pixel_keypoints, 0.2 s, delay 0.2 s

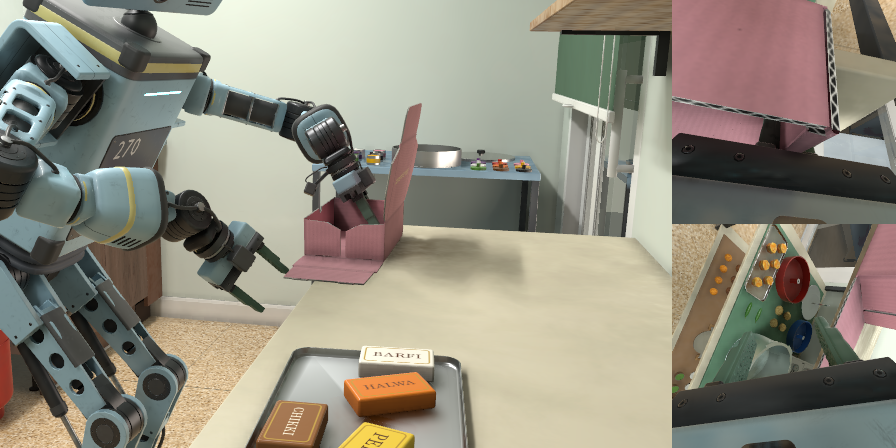R -117 110 1290, 62 59 52, 51 -80 31, 70. L 84 -1 1563, 50 86 6, 23 -20 95, 9. Base. Camera 1168, 2 -98 -21

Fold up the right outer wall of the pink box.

R407549513440638511467575510 L511432501539504500537507504 B500500500
